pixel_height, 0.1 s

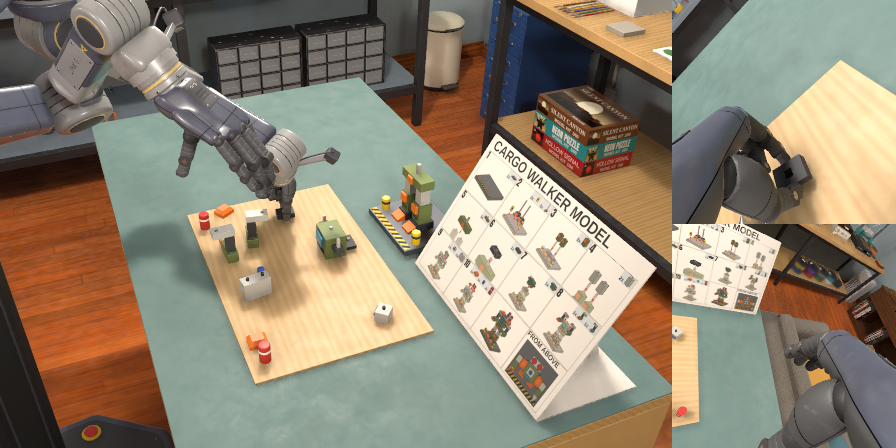R -150 503 809, 0 100 0, 97 0 -25, 96, tips 15 -12 123, 21 106 124, 4 106 125, -13 107 122, -28 104 102. L -117 886 1281, 0 100 0, 25 0 -97, 10, tips 15 -29 124, 15 -64 125, 7 -43 71, -10 -40 63, -21 -39 57. Base. Camera 914, 0 59 81, 100 1 0

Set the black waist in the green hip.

R223174411 L289202046500508500490t501484496i502515495m500500498r500500498l500499498 B500500500
